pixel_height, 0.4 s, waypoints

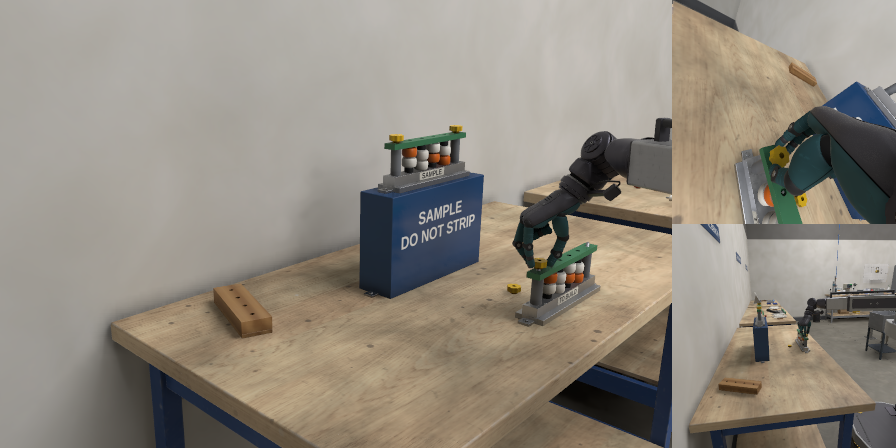R 390 404 1187, 1 100 0, -100 1 2, 22, tips 15 28 122, 24 66 123, 6 65 122, -8 29 64, -17 31 57. Base. Camera 526, 0 27 96, 100 0 0

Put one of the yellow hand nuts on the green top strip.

R539259121501598500485t502519493i498489498m500492497r500500499l500500501 B500500500
